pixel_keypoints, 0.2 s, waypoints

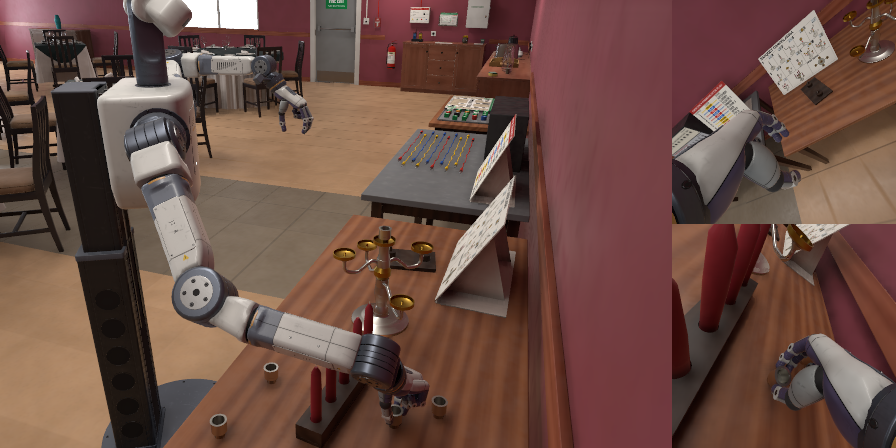R 116 367 999, -1 92 40, 63 -30 72, 23, tips 15 27 124, 24 65 125, 6 64 125, -10 40 63, -21 39 57. L -140 -320 1714, -2 92 40, -97 -11 21, 55, tips 15 -12 125, 24 -82 125, 6 -82 126, -10 -40 66, -21 -39 59. Base. Camera 769, 2 -92 -40

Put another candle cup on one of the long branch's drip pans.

R562702498554782503562770493t501512497i499494498m500495498r500500498l500501498 L457302500446355501469358499t500500500r500500500l500500499 B500500500
